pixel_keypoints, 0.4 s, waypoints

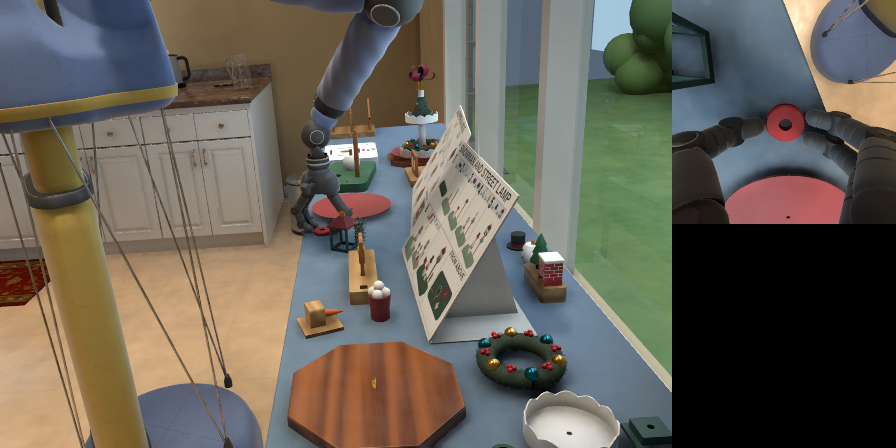R -34 18 1584, 7 94 34, -86 -12 50, 48, tips 0 -35 162, 15 35 164, -15 35 164. Base. Camera 570, -8 -93 -35

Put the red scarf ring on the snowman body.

R483449502494514505480511498t500511496i500489493m500489493 B500500500
